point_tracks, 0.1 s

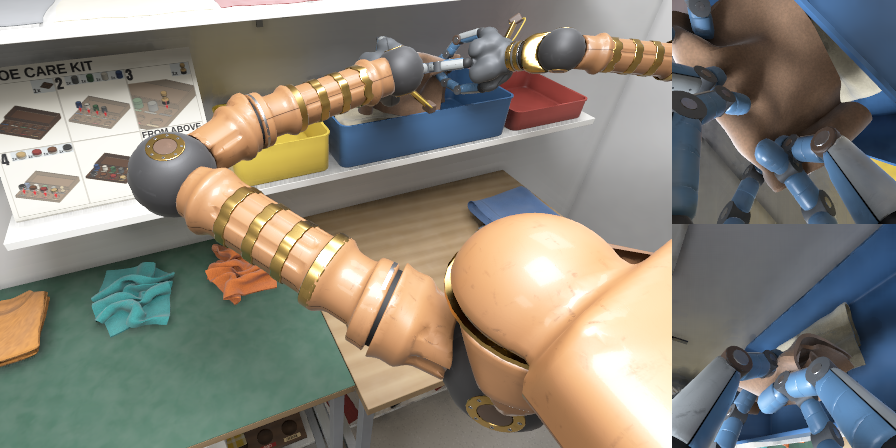R 260 -384 1047, -62 -18 77, 12 94 32, 9, tips 0 -11 178, -21 1 141, -5 18 178, -63 0 179. L 107 -350 1004, 0 -32 95, 12 94 32, 8, tips 0 -2 171, 62 0 179, -1 -30 180, 21 0 141. Base. Camera 920, 1 -77 -64
0: (485.9, 59.3, 0.955)
1: (441.9, 58.5, 1.042)
2: (442.4, 71.2, 1.052)
3: (0.000, -0.011, 0.178)
4: (-0.021, 0.001, 0.141)
5: (-0.005, 0.018, 0.178)
6: (-0.063, 0.000, 0.179)
10: (387.3, 72.0, 0.890)
11: (381.7, 79.1, 1.009)
12: (380.6, 66.3, 1.000)
13: (0.000, -0.002, 0.171)
14: (0.062, 0.000, 0.179)
15: (-0.001, -0.030, 0.180)
16: (0.021, 0.000, 0.141)
base: (0.000, 0.000, 0.000)

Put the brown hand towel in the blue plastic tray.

0: (485.5, 59.5, 0.957)
1: (441.7, 60.6, 1.045)
2: (442.0, 69.3, 1.052)
3: (0.000, 0.009, 0.165)
4: (-0.020, 0.000, 0.142)
5: (0.000, 0.005, 0.172)
6: (-0.062, 0.000, 0.179)
10: (386.8, 72.1, 0.892)
11: (381.1, 77.3, 1.009)
12: (380.3, 68.3, 1.003)
13: (0.000, -0.005, 0.168)
15: (0.000, -0.015, 0.174)
16: (0.020, 0.000, 0.142)
